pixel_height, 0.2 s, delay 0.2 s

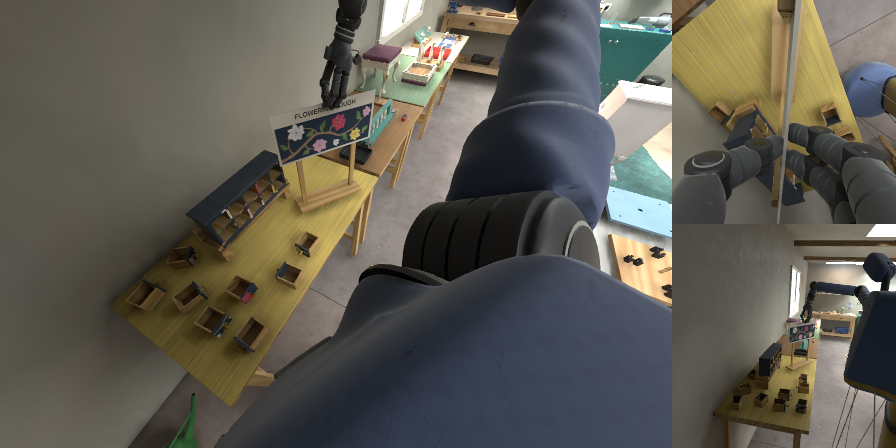R -30 375 814, -29 95 -15, 49 1 -87, 0, tips 0 -10 176, 15 10 177, -15 10 178. Base. Camera 865, 0 80 60, 100 0 0

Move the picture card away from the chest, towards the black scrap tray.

R334093489501526500500t500518491i500486494m500487494 B500500500
